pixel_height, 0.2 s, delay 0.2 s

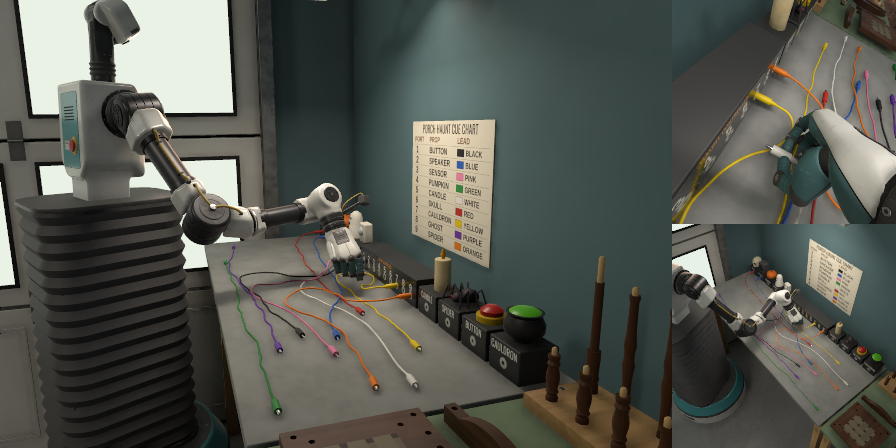R 47 392 1271, 19 96 21, 28 15 -95, 0, tips 17 37 105, 19 58 107, 7 45 62, -10 43 56, -22 41 51. Base. Camera 419, 0 19 98, 100 2 0

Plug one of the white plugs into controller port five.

R356282015501500499500t501503499i500496498m500499501r500500500l501499501 B500500500
